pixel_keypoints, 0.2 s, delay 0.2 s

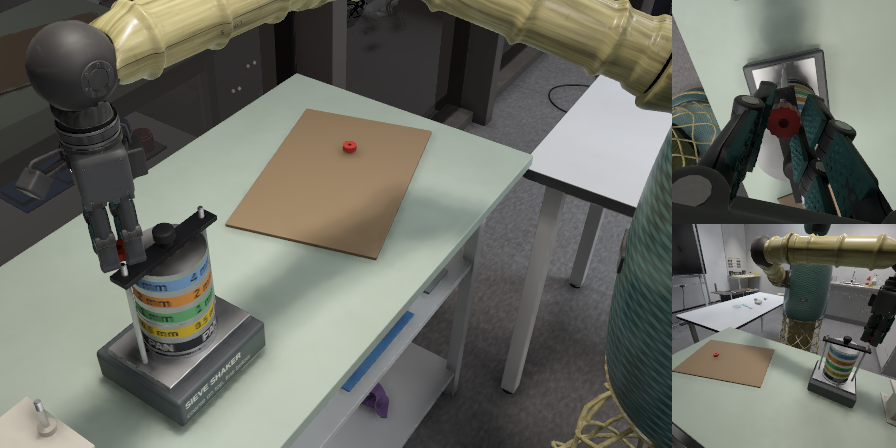R -256 23 884, 0 77 64, -45 -57 69, 25. Base. Camera 860, 1 -77 -64

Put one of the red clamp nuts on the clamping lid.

R263412506288550507279521504 B500500500
